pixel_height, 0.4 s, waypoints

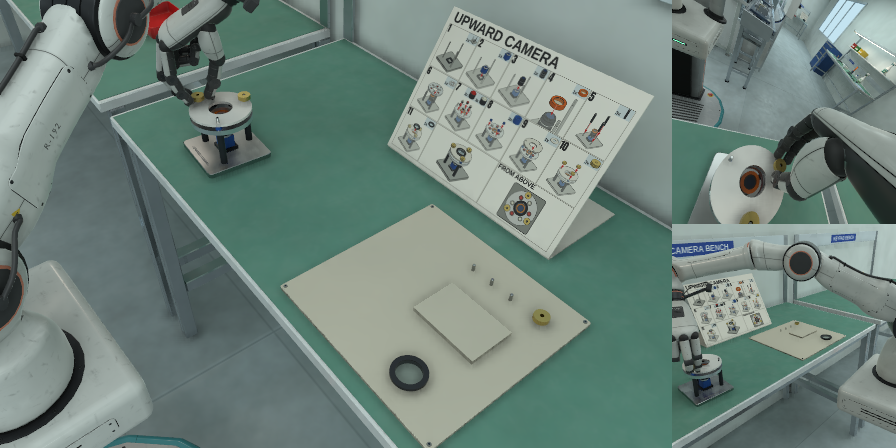R -276 598 1036, 0 100 0, -98 0 -21, 20, tips 21 45 177, 33 86 179, 9 87 178, -14 57 94, -30 56 85. Camera 720, 0 68 73, 100 0 0

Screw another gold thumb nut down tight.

R196091122500557500483t501508498i500495498m499496498r500500498l500500498
